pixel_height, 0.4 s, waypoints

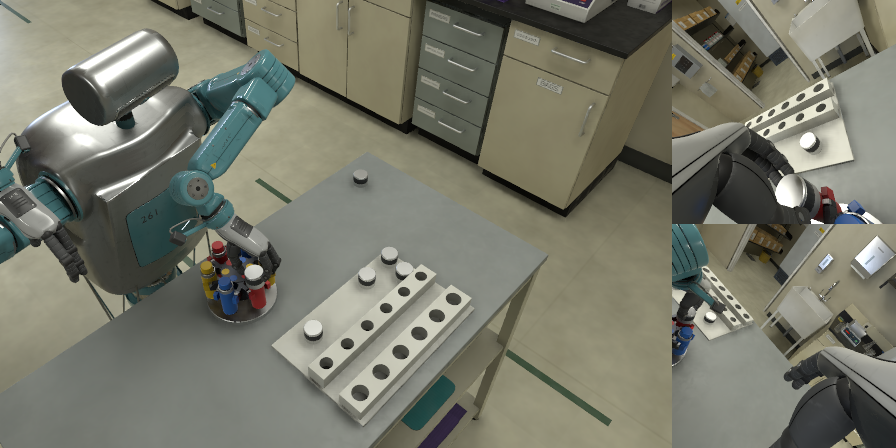R -464 694 625, 0 100 0, 82 0 -57, 96, tips 15 -12 123, 21 106 124, 4 106 125. L -164 876 746, 2 100 0, -97 2 23, 34, tips 15 -21 125, 21 -70 126, 4 -70 126. Base. Camera 1016, 0 70 71, 100 -1 0

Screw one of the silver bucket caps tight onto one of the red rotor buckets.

R056255322500499500500t500500500i500500500 L253271138501567501482t503470491i499522494m501509497 B500500500
